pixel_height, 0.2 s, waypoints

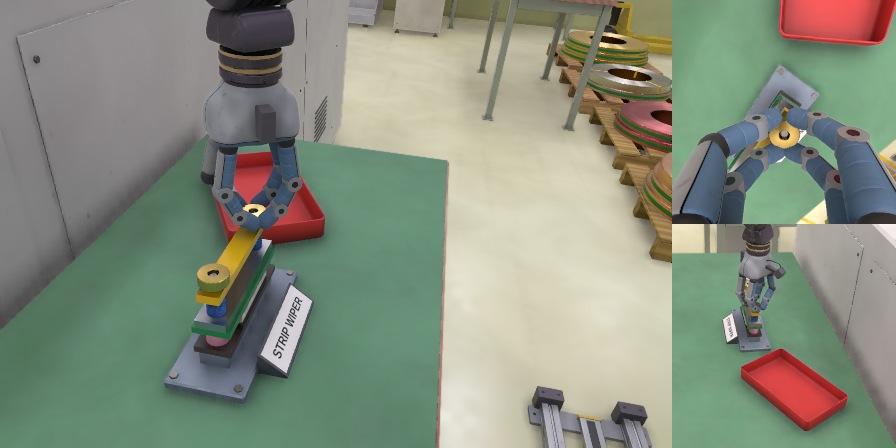R -74 310 502, -1 100 0, 90 1 43, 3, tips 19 -9 145, 18 10 145, -18 6 145, -18 -6 146. Base. Camera 433, 3 54 84, 100 -6 0

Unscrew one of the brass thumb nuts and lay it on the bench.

R252208124501444500497t499511495i500483492m500482491r500518491 B500500500
